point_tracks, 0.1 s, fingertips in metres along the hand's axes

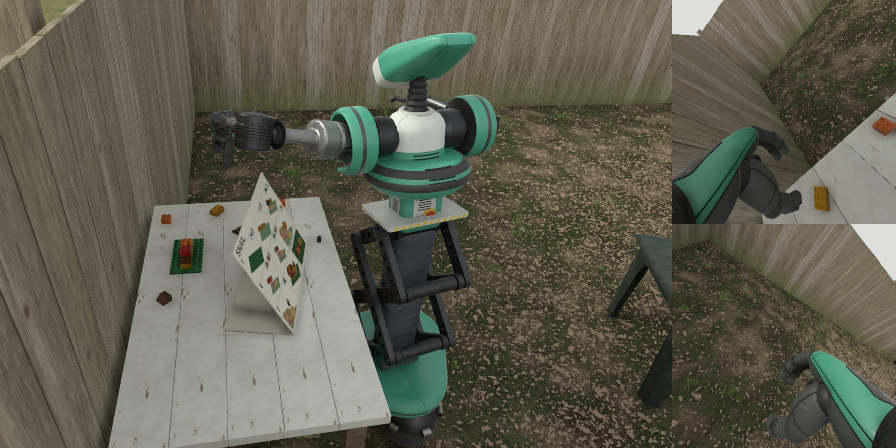R 323 -424 2242, -6 83 56, 14 -55 82, 53, tips 15 13 124, 23 80 126, 6 81 125, -10 40 66, -21 39 60. L -379 -217 1732, -17 83 53, 11 55 -83, 53, tips 15 -13 124, 24 -81 126, 6 -81 125, -10 -40 66, -21 -39 60. Base. Camera 1001, 5 -83 -55
0: (410.5, 103.4, 2.175)
1: (406.5, 132.2, 2.212)
2: (406.8, 125.8, 2.272)
3 thumb: (0.015, 0.013, 0.124)
4 index: (0.023, 0.080, 0.126)
5 middle: (0.006, 0.081, 0.125)
6 ring: (-0.010, 0.040, 0.066)
7 little: (-0.021, 0.039, 0.060)
10: (227.8, 128.4, 1.668)
11: (225.2, 165.3, 1.702)
12: (226.8, 156.0, 1.762)
13 thumb: (0.015, -0.013, 0.124)
14 index: (0.024, -0.081, 0.126)
15 middle: (0.006, -0.081, 0.125)
16 ring: (-0.010, -0.040, 0.066)
17 little: (-0.021, -0.039, 0.060)
base: (0.000, 0.000, 0.000)

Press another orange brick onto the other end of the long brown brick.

0: (410.5, 103.4, 2.175)
1: (406.4, 132.2, 2.212)
2: (406.7, 125.8, 2.272)
4 index: (0.023, 0.080, 0.125)
6 ring: (-0.010, 0.041, 0.065)
10: (213.7, 139.6, 1.667)
11: (210.2, 176.1, 1.699)
12: (211.9, 166.4, 1.759)
